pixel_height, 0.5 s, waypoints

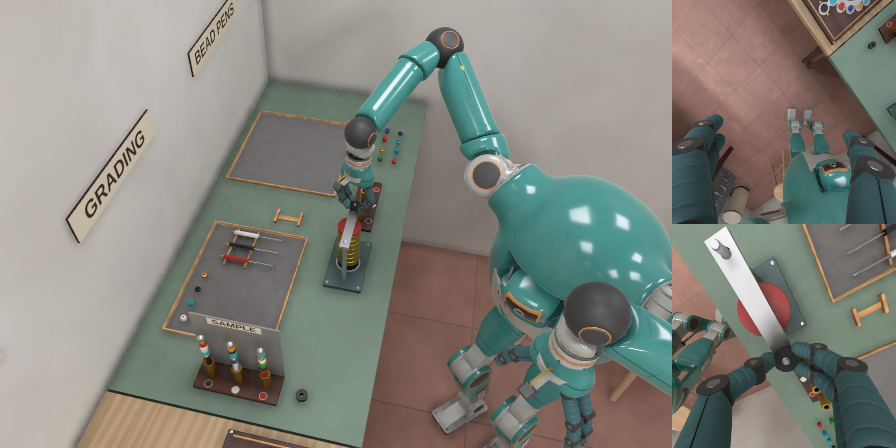R 65 1034 974, 0 100 1, -79 -1 61, 16, tips 0 -17 144, 12 16 146, -12 16 146. L 309 778 345, 0 100 0, -54 0 84, 126, tips 0 75 145, 12 -74 147, -12 -74 147. Base. Camera 1222, 1 75 66, 100 -2 0

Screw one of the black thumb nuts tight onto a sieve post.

R354203189499625500485t500530483i500477489m500475488 L537397444 B500500500
